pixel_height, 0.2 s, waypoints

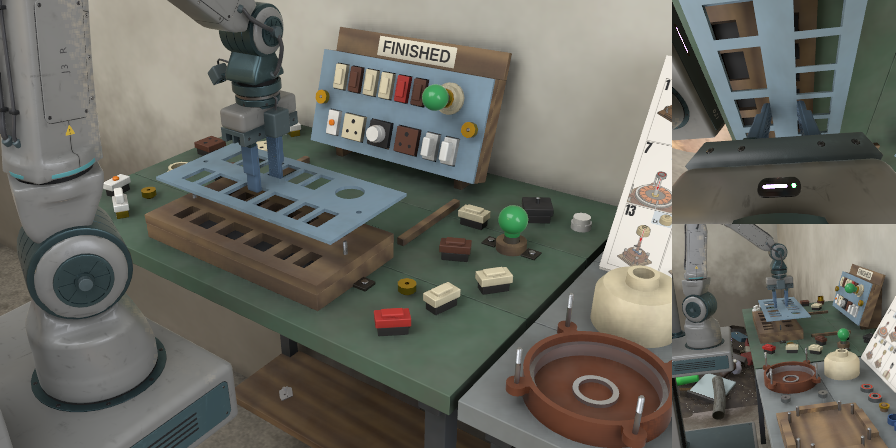R -125 467 1039, 0 100 0, 63 0 77, 36. Camera 565, -2 47 88, 100 4 0

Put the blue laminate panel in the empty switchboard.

R253189088499500500488
